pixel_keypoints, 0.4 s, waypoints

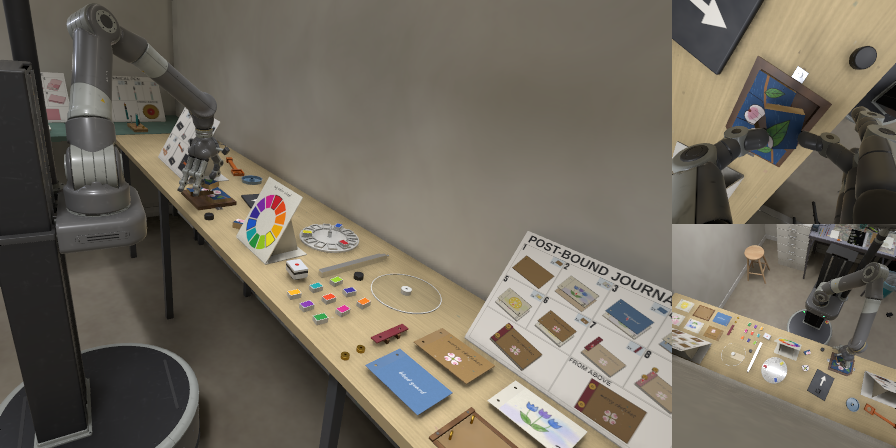R -489 -163 1581, -9 88 47, -42 40 -82, 35, tips 0 -31 159, 30 97 176, 0 27 161, -30 106 171. Base. Camera 625, 12 -91 -40

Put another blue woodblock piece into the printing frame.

R366395498371441486362443497t500512494i500500500m500481491r500502499 B500500500
